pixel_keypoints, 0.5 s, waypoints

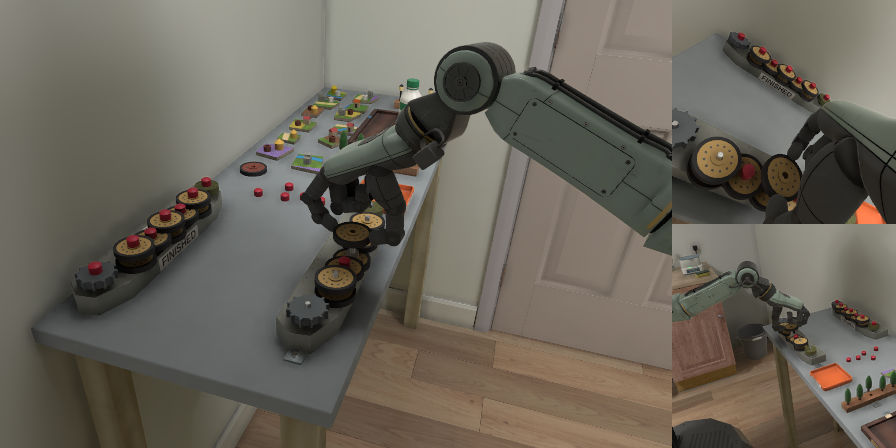R 23 17 740, -3 86 51, -89 -26 38, 29, tips 22 23 131, 22 89 131, 8 53 76, -13 51 68. Base. Camera 1198, 3 -86 -51

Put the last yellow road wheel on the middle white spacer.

R522398504529525507506516499t500504499i501495499m500500500r500500500
